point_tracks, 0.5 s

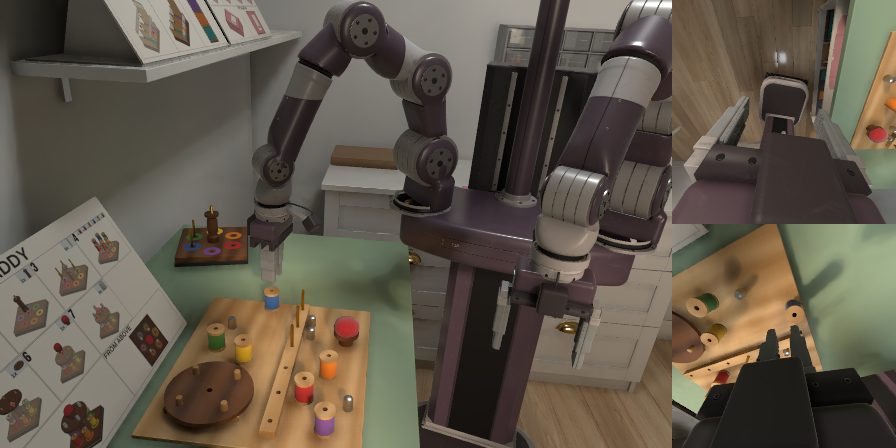R -128 95 981, -7 90 42, 30 -39 87, 20. L 280 171 686, -4 91 41, -93 -18 31, 94. Base. Camera 1377, 4 -91 -41
0: (271.4, 216.0, 0.930)
1: (266.5, 275.5, 0.963)
2: (274.7, 266.1, 0.998)
10: (554.5, 270.1, 0.637)
11: (493.4, 335.1, 0.704)
12: (580.2, 355.9, 0.668)
base: (0.000, 0.000, 0.000)

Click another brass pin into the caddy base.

0: (288.5, 244.2, 0.837)
1: (283.7, 309.7, 0.868)
2: (291.8, 298.2, 0.903)
10: (554.7, 270.2, 0.637)
11: (493.4, 335.2, 0.703)
12: (580.2, 356.1, 0.668)
